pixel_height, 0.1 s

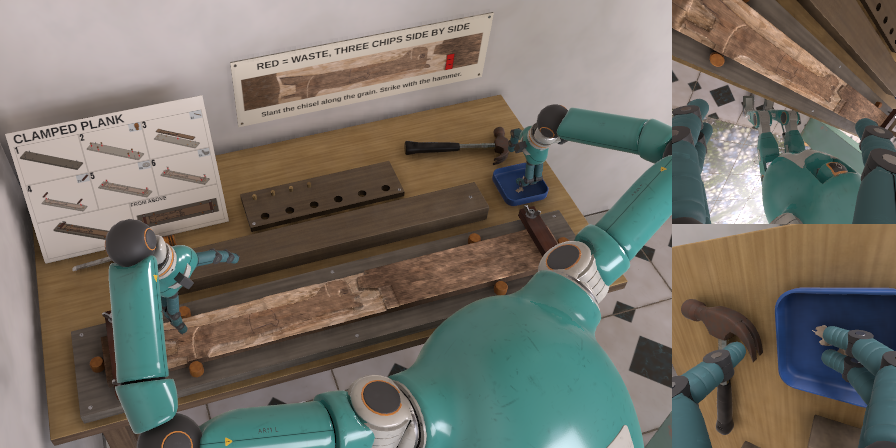R 449 1358 1326, -10 93 36, 28 38 -88, 68, tips 0 -43 143, 12 42 144, -12 42 144. L -224 1115 779, 32 91 27, 63 -42 65, 126, tips 0 75 145, 12 -74 147, -12 -75 147. Base. Camera 1376, 0 77 64, 100 0 0

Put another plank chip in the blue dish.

R518159031500500500501t500500500i500500500m500499500 L204290261t500501500i500500500m500499500 B500500500
